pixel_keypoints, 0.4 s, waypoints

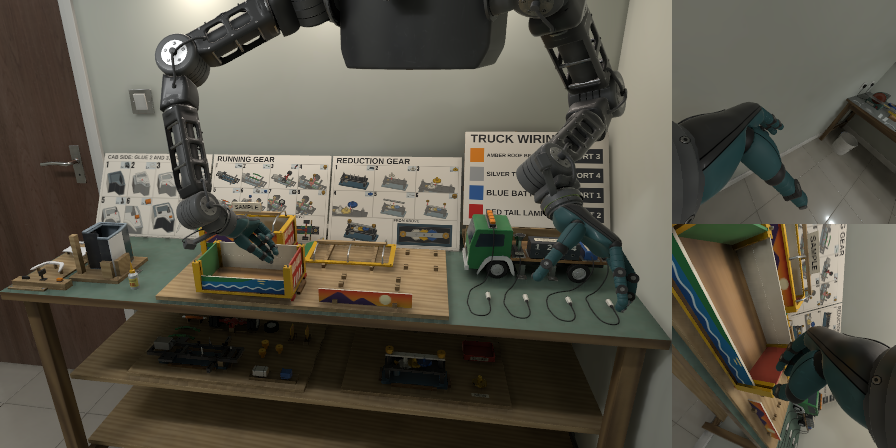R -164 79 1212, 71 68 16, 11 -33 94, 21, tips 15 29 125, 24 64 125, 7 65 125, -10 40 66. L 365 94 732, -43 85 -30, -85 -27 44, 96, tips 15 12 123, 21 -106 124, 4 -106 125, -13 -107 122. Base. Camera 642, -3 -93 -36

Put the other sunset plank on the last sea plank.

R457511486491567485493553491t500500500i500500500m500501500r500500500 L762491500 B500500500
